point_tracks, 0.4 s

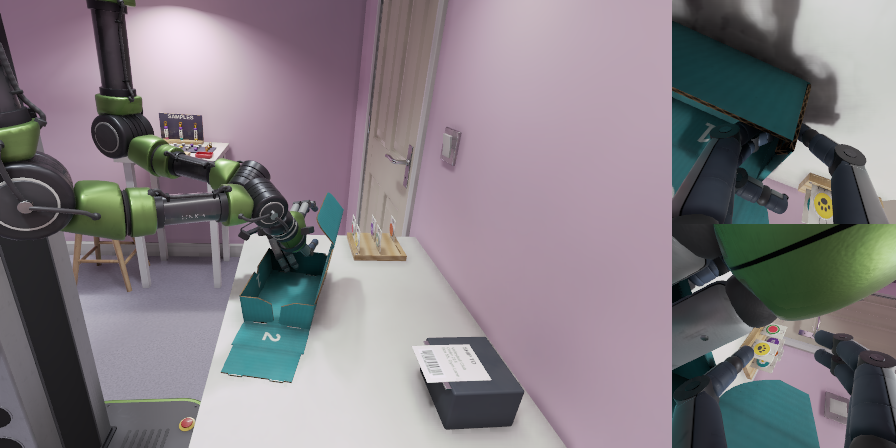R -60 5 910, 31 -11 95, -13 -99 -7, 67, tips 0 -42 145, 12 41 147, -12 41 147. L -115 101 917, 38 91 17, -11 -14 98, 9, tips 0 14 145, 12 -9 146, -12 -15 146. Base. Camera 1304, 7 -92 -39
0: (290.7, 231.1, 0.797)
1: (313.3, 242.0, 0.913)
2: (308.7, 207.7, 0.907)
3: (0.000, -0.042, 0.145)
4: (0.012, 0.041, 0.147)
5: (-0.012, 0.041, 0.147)
10: (269.6, 219.7, 0.896)
11: (289.2, 261.7, 0.931)
12: (289.1, 264.5, 0.903)
13: (0.000, 0.014, 0.145)
14: (0.012, -0.009, 0.146)
15: (-0.012, -0.015, 0.146)
base: (0.000, 0.000, 0.000)

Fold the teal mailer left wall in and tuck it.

0: (290.7, 237.6, 0.800)
1: (313.1, 250.4, 0.919)
2: (307.5, 208.5, 0.909)
3: (0.000, -0.063, 0.143)
5: (-0.012, 0.041, 0.146)
10: (270.1, 219.1, 0.897)
11: (289.5, 260.8, 0.935)
12: (289.4, 264.3, 0.900)
13: (0.000, 0.017, 0.145)
14: (0.012, -0.012, 0.146)
15: (-0.012, -0.018, 0.146)
